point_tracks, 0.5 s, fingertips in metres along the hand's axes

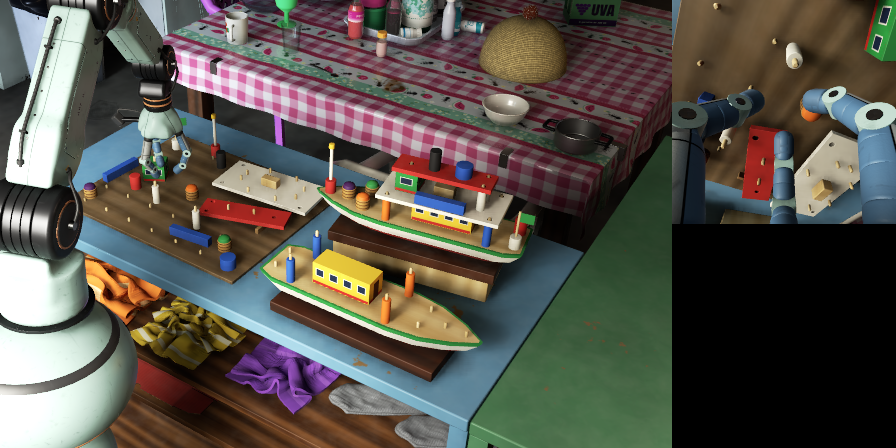R -378 -126 1931, -2 82 57, 55 -47 69, 36, tips 0 -26 146, 23 13 147, -23 13 146. Base. Camera 1124, 3 -82 -57
0: (158.6, 117.6, 1.862)
1: (154.7, 171.4, 1.911)
2: (172.2, 160.6, 1.950)
3 thumb: (0.000, -0.026, 0.146)
4 index: (0.023, 0.013, 0.147)
5 middle: (-0.023, 0.013, 0.146)
base: (0.000, 0.000, 0.000)

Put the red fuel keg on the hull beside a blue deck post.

0: (130.6, 116.8, 1.933)
1: (127.2, 168.5, 1.982)
2: (144.9, 158.1, 2.021)
3 thumb: (0.000, -0.027, 0.147)
5 middle: (-0.023, 0.013, 0.147)
